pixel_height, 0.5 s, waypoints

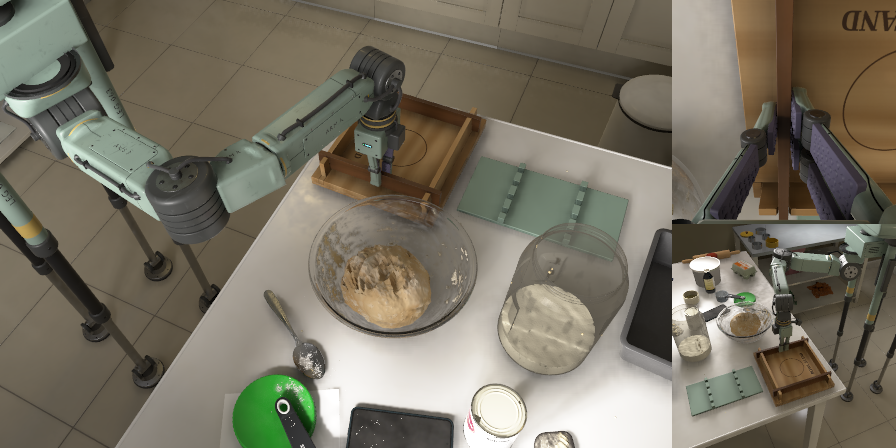R 27 859 740, 0 100 -1, 47 0 88, 9. Base. Camera 912, -5 81 59, 100 6 0

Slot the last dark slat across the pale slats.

R377176045500500500491 B500500500
